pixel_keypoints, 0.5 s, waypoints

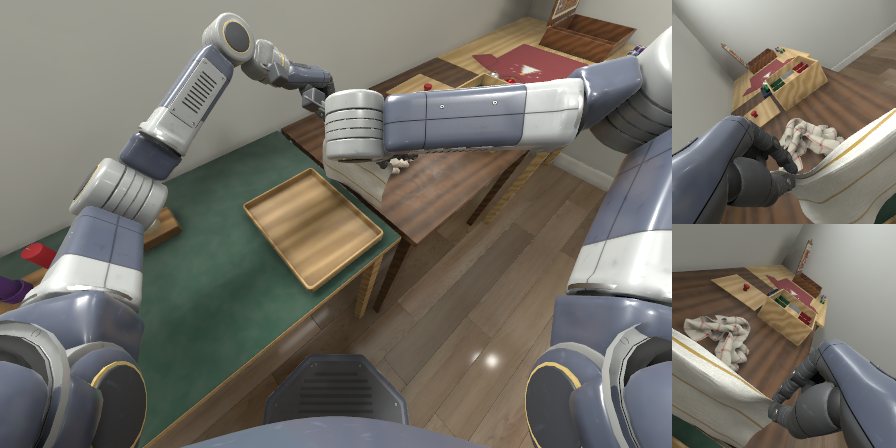R 103 -129 504, 9 34 94, 66 -73 20, 0, tips 16 37 125, 17 50 125, 7 45 63, -10 43 56, -22 42 51. L -23 -254 589, 27 50 82, -80 59 -10, 0, tips 14 -44 124, 22 -55 126, 6 -45 63, -10 -43 56, -22 -42 51. Base. Head 0 55. Camera 556, 0 -57 -82

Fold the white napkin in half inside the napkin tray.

R555350532544418523550408524t502522491i503480490m500500500r500500500l501499501 L472274515485352518491343523t504481492i498518492m500500501r500500500l501502502 B500500500
